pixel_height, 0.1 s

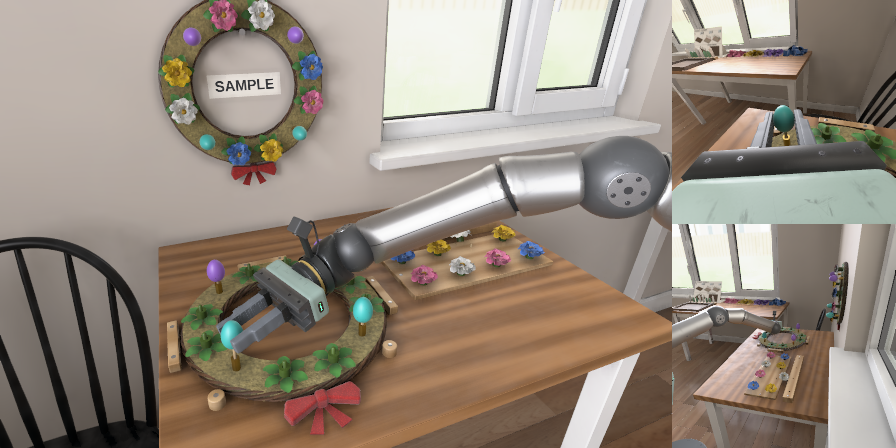R -136 375 423, -73 22 -65, -66 1 75, 28. Base. Camera 454, 0 45 89, 100 0 0

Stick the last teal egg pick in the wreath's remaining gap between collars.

R234337073500500500472 B500500500
